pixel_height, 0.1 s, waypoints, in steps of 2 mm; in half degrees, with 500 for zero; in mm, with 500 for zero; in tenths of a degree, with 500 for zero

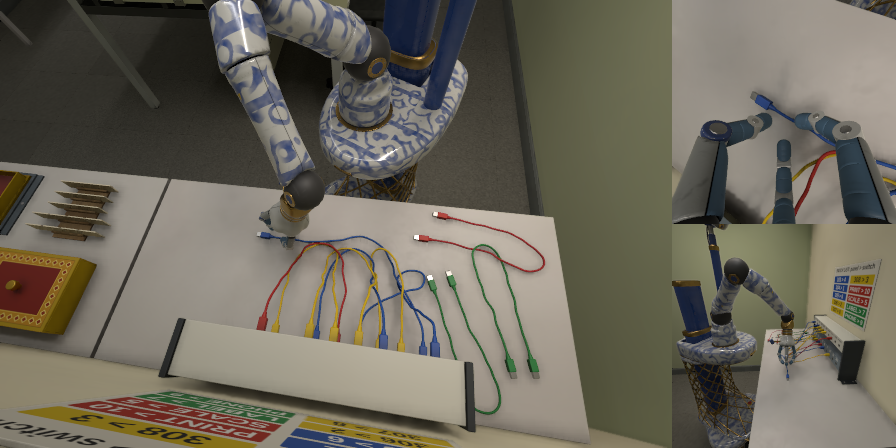R -173 708 317, -37 93 10, 89 38 -25, 31, tips 0 -24 146, 20 11 145, -21 12 146. Base. Camera 1566, -5 90 42, 100 5 0

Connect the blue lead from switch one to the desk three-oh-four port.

R274228427505500520493t500503500i498499501m502499501 B500500500
